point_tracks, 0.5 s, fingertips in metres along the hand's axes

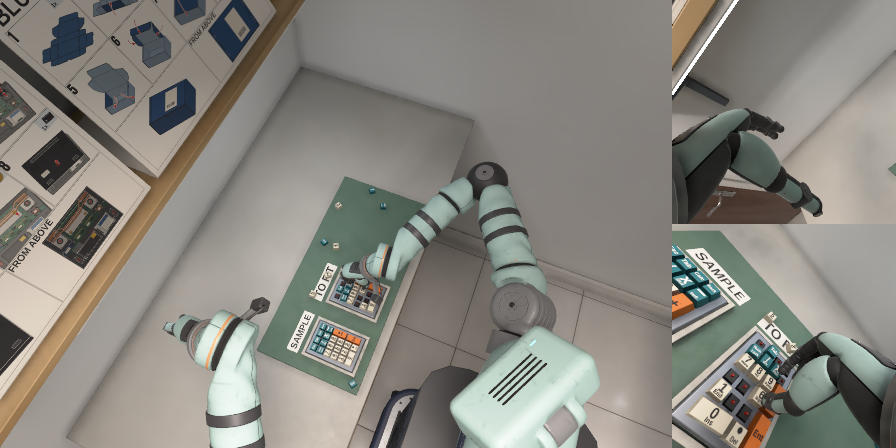R 53 159 1277, 16 51 85, -90 -28 34, 18, tips 12 18 104, 12 59 105, 5 37 62. L -223 196 818, 2 46 89, 92 34 -20, 81, tips 13 10 103, 18 -89 104, 3 -90 105. Base. Camera 2113, -3 -46 -89
0: (349.1, 263.2, 1.176)
1: (361.7, 285.5, 1.271)
2: (348.6, 280.9, 1.284)
3 thumb: (0.012, 0.018, 0.104)
4 index: (0.012, 0.059, 0.105)
5 middle: (0.005, 0.037, 0.062)
10: (182.0, 318.5, 0.711)
11: (229.3, 350.7, 0.808)
12: (178.0, 327.3, 0.828)
13 thumb: (0.013, 0.010, 0.103)
14 index: (0.018, -0.089, 0.104)
15 middle: (0.003, -0.090, 0.105)
base: (0.000, 0.000, 0.000)

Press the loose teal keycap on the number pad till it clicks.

0: (349.0, 265.1, 1.187)
1: (362.5, 287.4, 1.281)
2: (349.0, 282.6, 1.295)
3 thumb: (0.013, 0.017, 0.104)
4 index: (0.013, 0.063, 0.106)
10: (181.3, 318.1, 0.713)
11: (228.7, 350.3, 0.809)
12: (177.5, 327.0, 0.829)
